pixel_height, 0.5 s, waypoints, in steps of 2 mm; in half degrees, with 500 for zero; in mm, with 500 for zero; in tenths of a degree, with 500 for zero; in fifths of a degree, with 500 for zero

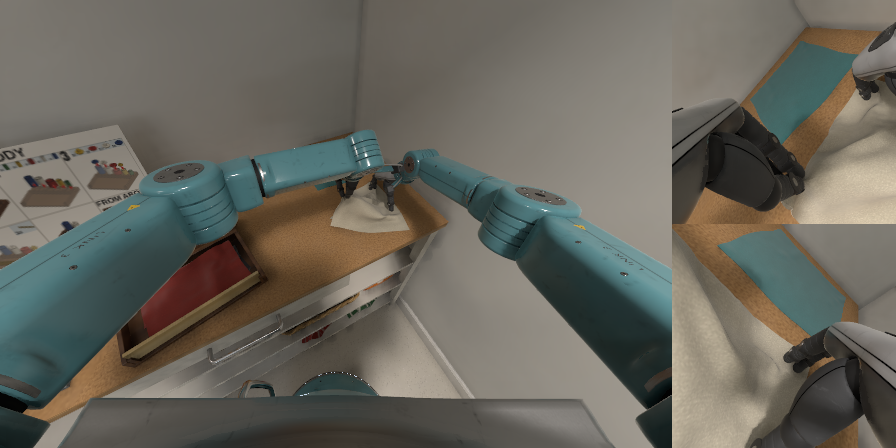R 154 543 543, 1 100 -3, -43 3 90, 96, tips 15 -12 123, 21 105 124, 4 105 126. L 30 439 458, 0 100 1, 31 1 -95, 0, tips 15 -38 124, 22 -46 124, 3 -44 124. Base. Head 0 52. Camera 1360, 0 79 62, 100 0 0

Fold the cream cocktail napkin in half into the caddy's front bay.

R381195411501501500478t500518501i500487501m500488500 L346191461500500500500t503479492i498514493m501505497 B500500500 E499500
